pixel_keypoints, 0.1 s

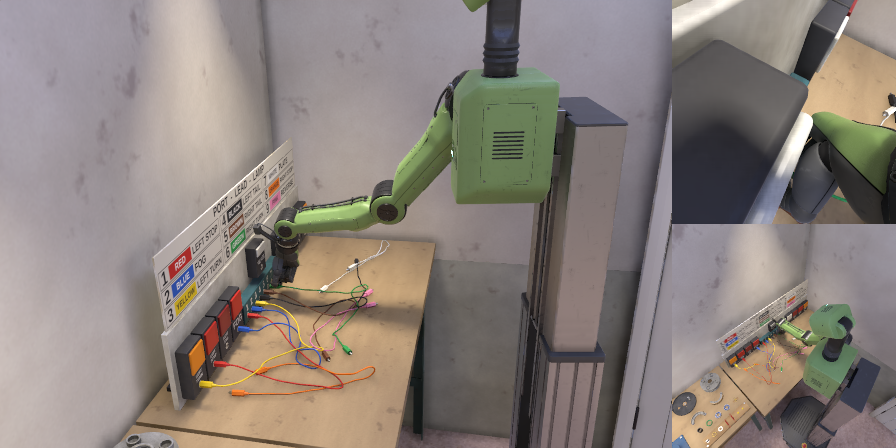R -171 186 1737, -24 97 1, 17 3 98, 1, tips 18 35 106, 18 57 109, 6 45 62, -10 43 56. Base. Camera 877, -4 -92 -39

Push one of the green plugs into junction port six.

R448535500438595502439595498t503520487i505480486m500500500r500500500 B500500500
